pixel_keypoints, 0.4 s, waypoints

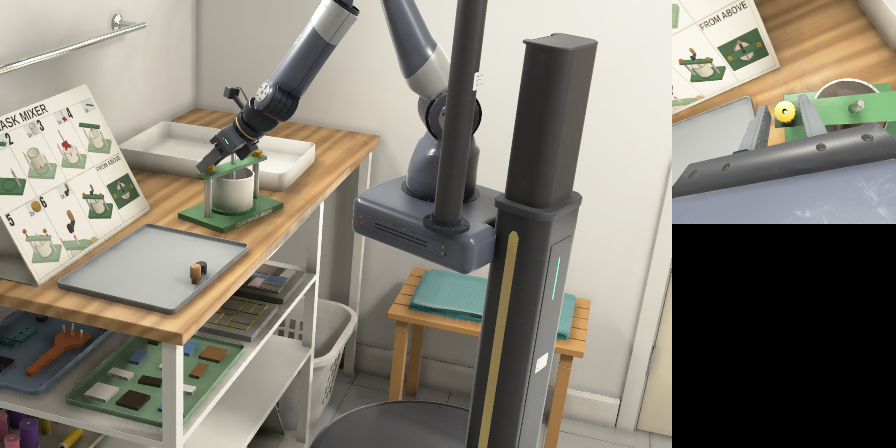R -267 -128 1939, -67 52 52, 42 -32 85, 37. Base. Camera 769, 7 -92 -38

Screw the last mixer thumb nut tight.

R404352500366413500380402500 B500500500
